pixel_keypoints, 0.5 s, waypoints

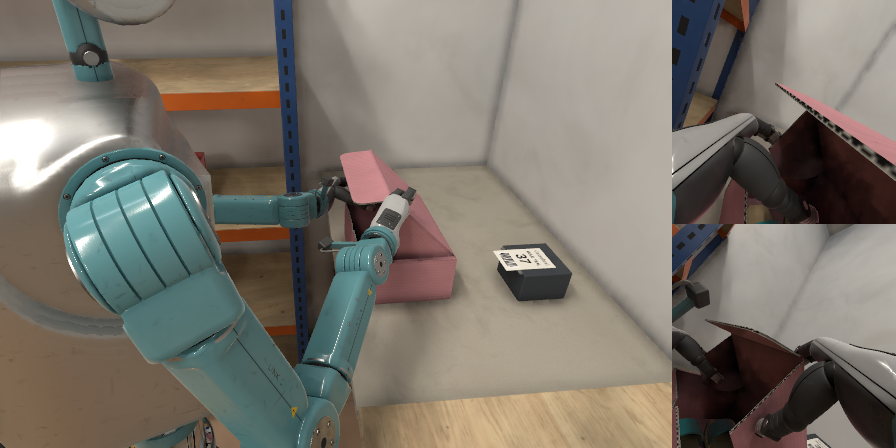R 120 -11 895, 22 11 97, 45 -89 0, 78, tips 14 0 124, 21 94 125, 4 91 125. L 73 -73 1083, 93 15 34, 20 57 -80, 96, tips 15 12 123, 21 -94 127, 4 -107 125. Base. Camera 664, 0 -85 -52

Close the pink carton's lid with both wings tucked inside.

R551478500547520500566461500t501500500i500498500m500500500 L483442500534474500522438500t500500500i500496499m499499500 B500500500
